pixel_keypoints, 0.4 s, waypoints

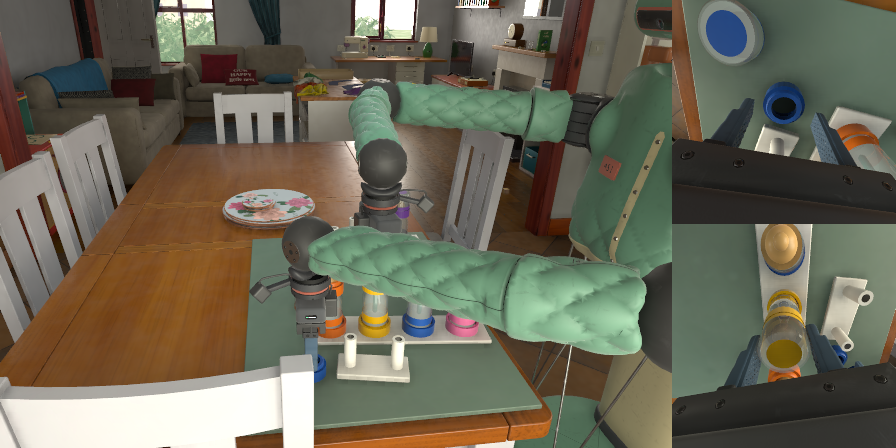R 79 84 939, -1 91 41, 25 39 -88, 51. L -45 222 861, -1 91 40, -8 -40 91, 69. Base. Camera 1393, 1 -91 -40

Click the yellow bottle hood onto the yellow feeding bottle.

R544475499536550494546573504 L474597500474661500476709500 B500500500
